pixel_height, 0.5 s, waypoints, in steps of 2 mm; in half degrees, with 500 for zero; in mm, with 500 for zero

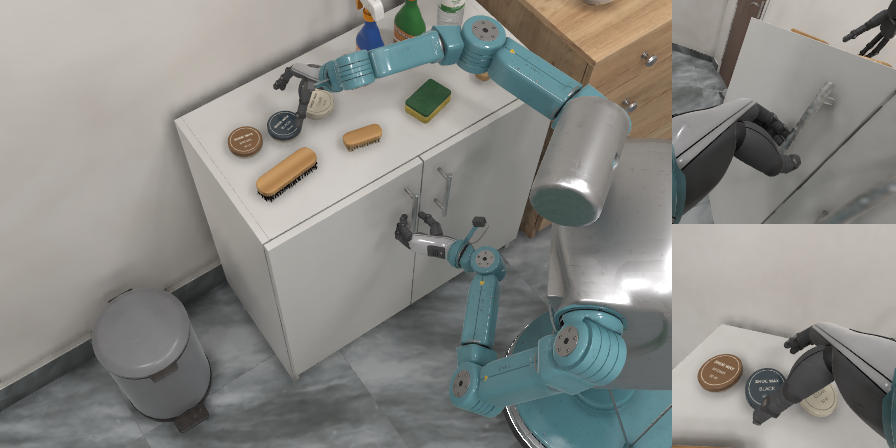R -156 1373 1153, -48 85 -20, -39 0 92, 96, tips 15 -12 123, 21 106 124, 4 106 125. L 117 1607 996, -26 33 91, 96 0 27, 25, tips 15 -26 124, 21 -66 125, 4 -68 125. Camera 2255, -3 85 52, 100 4 0

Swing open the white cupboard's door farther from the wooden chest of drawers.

R288103441 L412216323500500500486t500493500i500508500m500508500
